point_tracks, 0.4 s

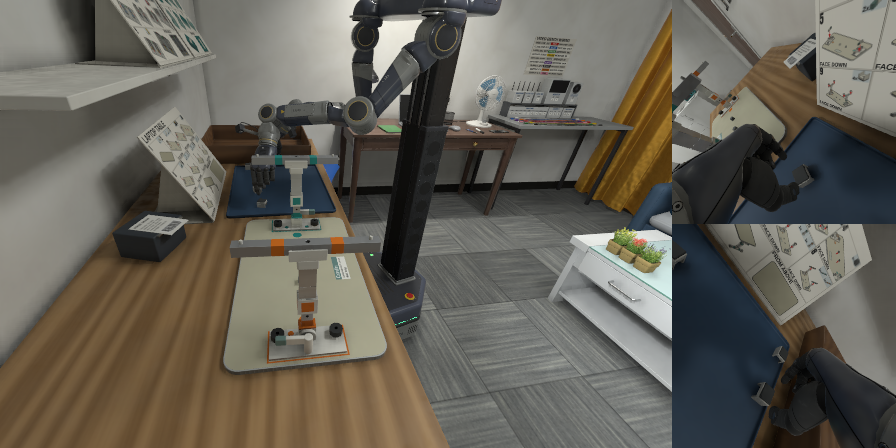R -285 -296 1338, -11 66 74, -98 6 -20, 22, tips 15 21 125, 15 73 125, 6 44 74, -10 40 66, -21 39 60. L -250 -120 1018, -5 86 51, 10 -50 86, 22, tips 15 -21 124, 15 -72 125, 7 -44 74, -10 -40 66, -21 -39 59. Base. Camera 1298, 5 -86 -51
0: (268.5, 131.2, 1.249)
1: (274.7, 155.3, 1.342)
2: (264.9, 155.4, 1.334)
3: (0.015, 0.021, 0.125)
4: (0.015, 0.073, 0.125)
5: (0.006, 0.044, 0.074)
6: (-0.010, 0.040, 0.066)
7: (-0.021, 0.039, 0.060)
10: (257.1, 151.7, 0.957)
11: (261.9, 184.6, 1.036)
12: (258.0, 189.6, 1.000)
13: (0.015, -0.021, 0.124)
14: (0.015, -0.072, 0.125)
15: (0.007, -0.044, 0.074)
16: (-0.010, -0.040, 0.066)
17: (-0.021, -0.039, 0.059)
base: (0.000, 0.000, 0.000)

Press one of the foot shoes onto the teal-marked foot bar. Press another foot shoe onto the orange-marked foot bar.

0: (268.5, 131.1, 1.248)
1: (274.7, 155.3, 1.342)
2: (265.0, 155.4, 1.333)
6: (-0.010, 0.040, 0.065)
7: (-0.021, 0.040, 0.059)
10: (257.5, 155.1, 0.962)
11: (262.1, 187.5, 1.041)
12: (258.1, 192.6, 1.005)
14: (0.015, -0.073, 0.125)
15: (0.007, -0.043, 0.074)
17: (-0.022, -0.039, 0.059)
